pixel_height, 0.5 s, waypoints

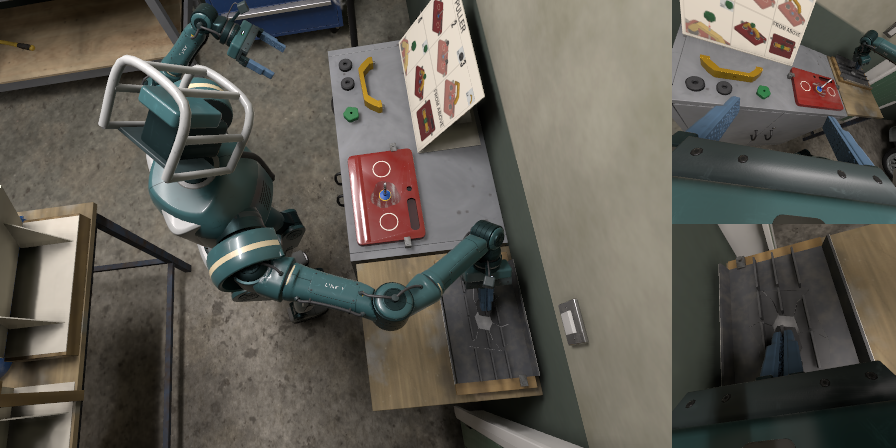R 257 1197 170, 6 73 -68, -99 -2 -10, 3. L -282 1019 831, 80 52 -30, -17 -28 -95, 110. Base. Camera 1269, -10 94 32, 99 11 0

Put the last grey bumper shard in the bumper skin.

R486315069491500492497 B500499500
